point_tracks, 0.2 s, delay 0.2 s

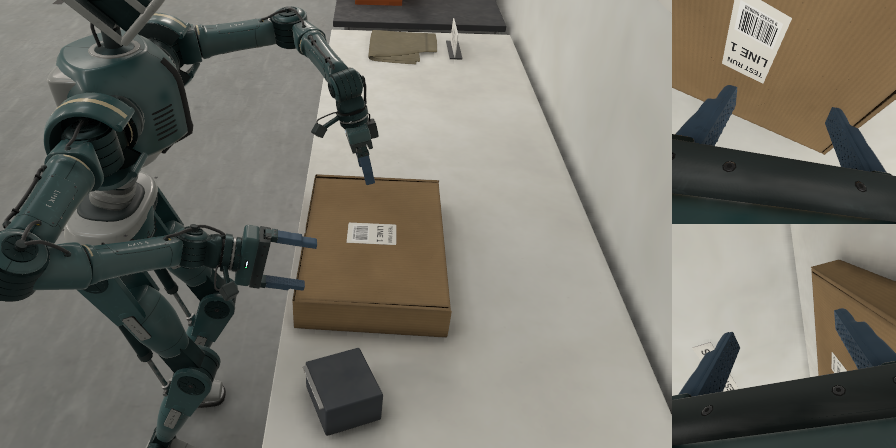R -59 75 1185, 97 16 20, -25 79 57, 93. L 69 -125 1470, 23 83 51, -12 -50 86, 87. Base. Camera 1811, 1 -79 -61
0: (238.9, 253.8, 1.161)
1: (310.0, 239.9, 1.153)
2: (296.6, 285.5, 1.217)
10: (353.7, 121.6, 1.408)
11: (361.3, 159.4, 1.516)
12: (368.8, 179.0, 1.424)
base: (0.000, 0.000, 0.000)

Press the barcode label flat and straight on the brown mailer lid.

0: (237.2, 257.6, 1.148)
1: (309.0, 241.4, 1.136)
2: (296.4, 289.8, 1.204)
10: (341.6, 104.1, 1.419)
11: (349.3, 143.7, 1.528)
12: (359.7, 161.2, 1.427)
